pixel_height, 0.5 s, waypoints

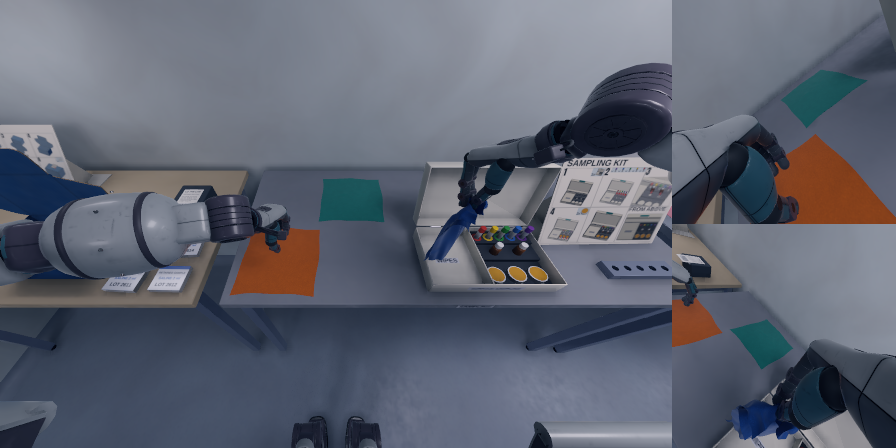R 310 358 371, 3 100 -9, -36 9 93, 0, tips 19 51 154, 32 65 156, 5 65 155. L -170 551 403, 0 100 1, -13 1 -99, 42, tips 21 -27 153, 30 -89 154, 6 -89 154. Base. Head 0 50. Camera 672, 0 77 64, 100 0 0

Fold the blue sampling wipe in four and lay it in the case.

R447196313502469502501t506532487i496478490m502489494 L279238121500500500501t500500500i500500500m500500500 B500500500 E500500
